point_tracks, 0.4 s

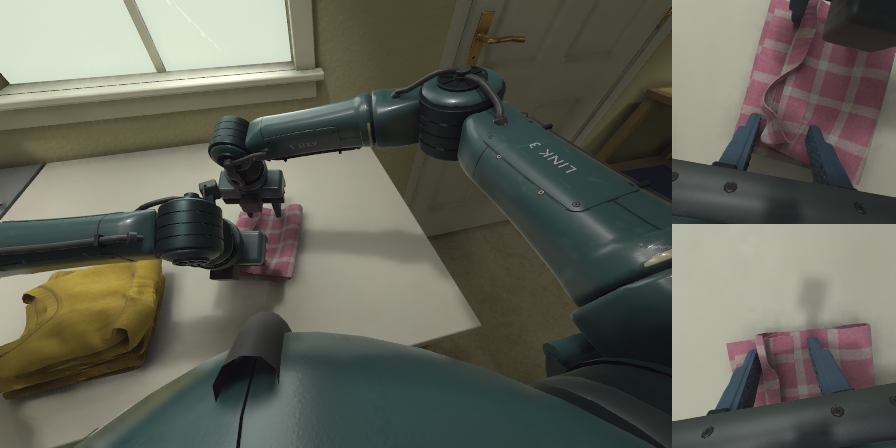R -157 -27 567, -4 43 90, 100 -2 5, 48. L -170 65 481, -6 27 96, 100 -1 7, 48. Base. Head -14 48. Camera 1228, 0 -66 -75
0: (249.2, 178.5, 0.459)
1: (247.7, 210.9, 0.565)
2: (279.1, 210.3, 0.569)
10: (220.4, 245.7, 0.365)
11: (262.4, 257.4, 0.483)
12: (225.4, 258.1, 0.478)
base: (0.000, 0.000, 0.000)
head: (-0.241, 0.846)

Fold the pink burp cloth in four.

0: (241.4, 179.2, 0.458)
1: (237.6, 210.9, 0.562)
2: (269.6, 211.5, 0.570)
10: (212.8, 245.8, 0.366)
11: (251.2, 258.3, 0.485)
12: (213.3, 257.8, 0.476)
